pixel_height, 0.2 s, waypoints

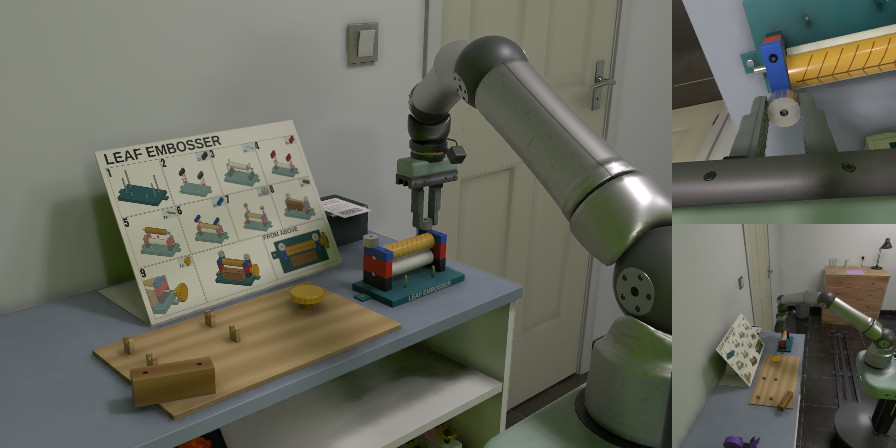R 170 471 1432, 0 100 0, -83 0 -56, 25. Base. Camera 576, 0 32 95, 100 0 0

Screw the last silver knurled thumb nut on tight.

R424219105500506500475 B500500500
